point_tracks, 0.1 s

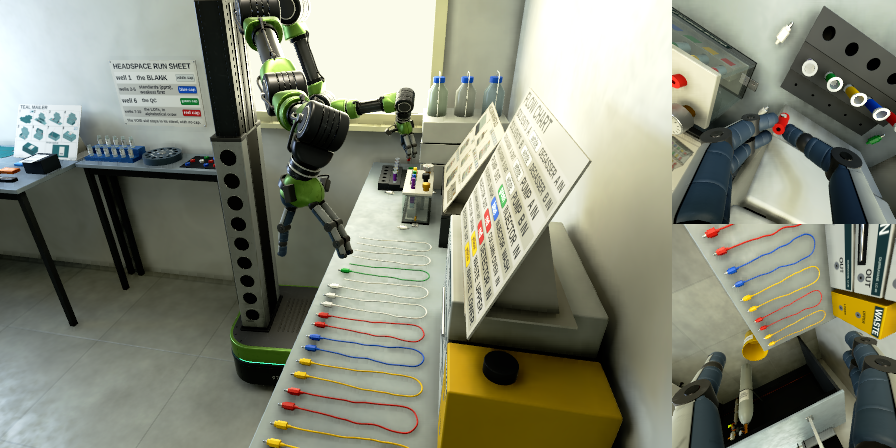R -47 49 839, 16 97 19, 85 -4 -53, 126, tips 0 -75 146, 12 74 147, -12 74 147. L 305 -292 1809, 24 91 33, -21 -29 93, 7, tips 0 7 142, 12 -15 145, -12 -20 147. Base. Camera 757, -3 -88 -47
0: (299.9, 187.1, 0.817)
1: (281.4, 248.4, 0.878)
2: (343.2, 247.7, 0.801)
3: (0.000, -0.075, 0.146)
4: (0.012, 0.074, 0.147)
5: (-0.012, 0.074, 0.147)
10: (402.7, 124.6, 1.769)
11: (406.9, 152.5, 1.821)
12: (409.3, 153.4, 1.796)
13: (0.000, 0.007, 0.142)
14: (0.012, -0.015, 0.145)
15: (-0.012, -0.020, 0.147)
base: (0.000, 0.000, 0.000)

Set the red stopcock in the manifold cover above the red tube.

0: (299.6, 186.9, 0.817)
1: (281.2, 248.3, 0.878)
2: (343.0, 247.5, 0.801)
10: (397.5, 124.7, 1.751)
11: (407.3, 151.9, 1.792)
12: (410.2, 151.5, 1.774)
13: (0.000, 0.000, 0.139)
14: (0.012, -0.004, 0.141)
15: (-0.012, -0.021, 0.147)
